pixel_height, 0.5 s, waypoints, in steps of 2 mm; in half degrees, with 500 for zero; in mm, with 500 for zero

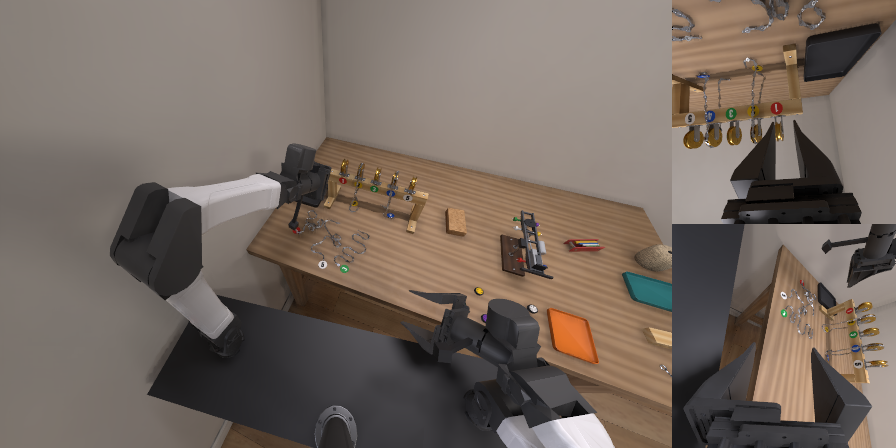R 173 537 150, -57 54 61, 25 -60 76, 75. L -48 521 515, 36 56 75, -90 -1 44, 25. Camera 1497, 0 81 59, 100 0 0

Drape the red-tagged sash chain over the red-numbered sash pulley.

R409308480 L299208453483494508497
